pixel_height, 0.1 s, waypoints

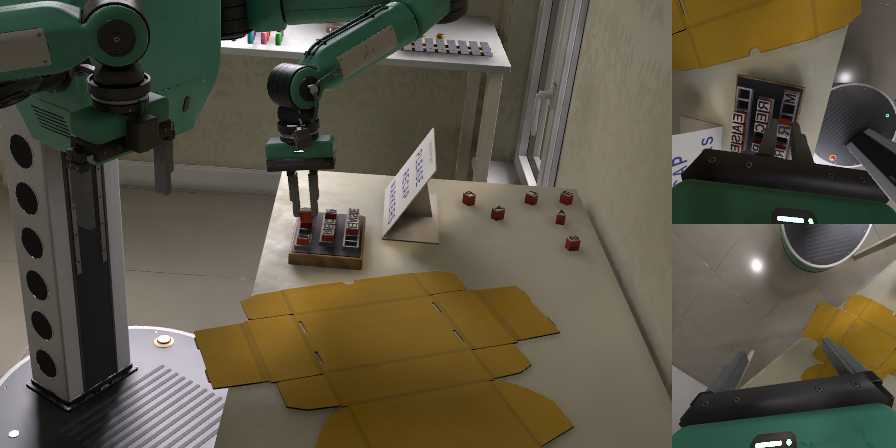R -224 480 946, 0 100 0, 59 0 81, 110. L -14 677 1337, 12 98 -14, -99 13 6, 19. Base. Camera 754, 3 47 88, 100 -6 0

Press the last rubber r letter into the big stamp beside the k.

R125199274500500500500 L304213066500499500481 B500500500
